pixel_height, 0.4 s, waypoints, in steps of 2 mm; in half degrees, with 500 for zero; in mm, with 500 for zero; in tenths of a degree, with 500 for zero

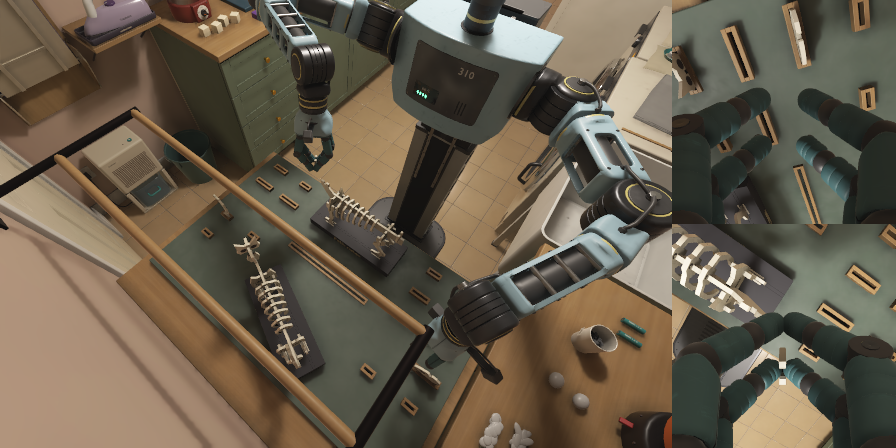R -47 564 493, -3 97 -25, -100 0 9, 0, tips 19 -7 130, 19 7 130, -19 7 131, -19 -10 131. L 201 630 87, 0 100 -5, -82 -2 -57, 16, tips 19 16 131, 19 -16 131, -19 -17 131, -19 17 131. Base. Camera 1661, 1 87 49, 100 -1 0

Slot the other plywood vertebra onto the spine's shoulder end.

R317165555500543500500t500502499i500497498m500494497r500506497 L434373482505468501501t500500500i500500500m500500500r500500500 B500500500
